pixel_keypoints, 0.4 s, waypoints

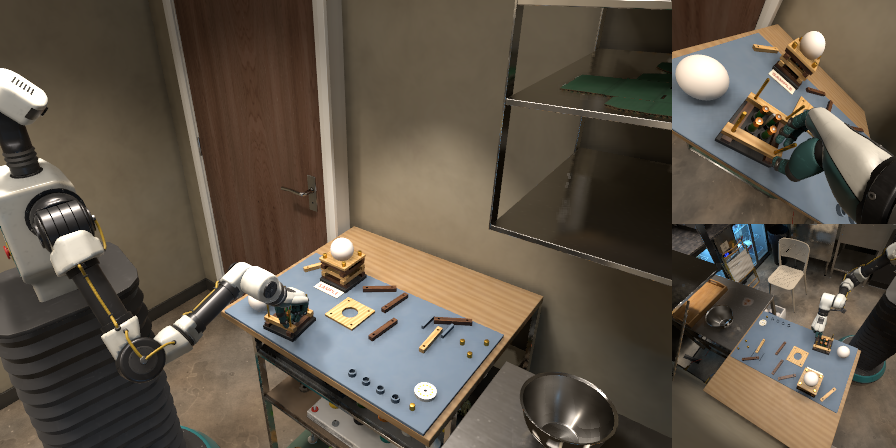R -127 269 1406, 4 87 50, 59 -42 69, 20, tips 14 29 124, 24 63 125, 6 64 125, -10 42 56, -22 42 51. Base. Camera 983, -5 -87 -48

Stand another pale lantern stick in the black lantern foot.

R450556480447616480462605481t501498500i500503500m500503500r500498506l501498507 B500500500
